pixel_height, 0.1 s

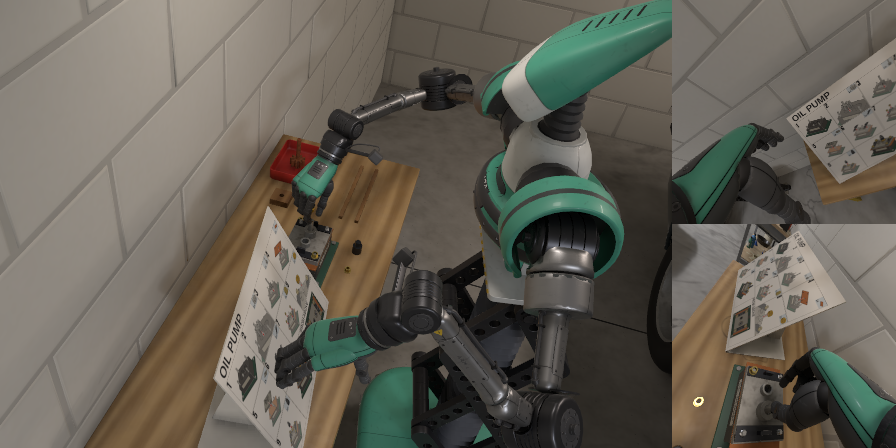R 54 986 1117, 0 100 0, -61 0 -79, 11, tips 15 28 124, 15 65 125, 6 44 74, -10 40 66, -21 39 59. L 68 790 554, 0 100 0, 100 0 -9, 96, tips 15 12 123, 21 -106 124, 4 -106 125, -13 -107 122, -28 -104 102. Base. Camera 1132, 7 67 74, 99 -11 0

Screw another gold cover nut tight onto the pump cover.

R309203141500474500501t500500500i500500500m500500500r500500500l501500499 L324371342
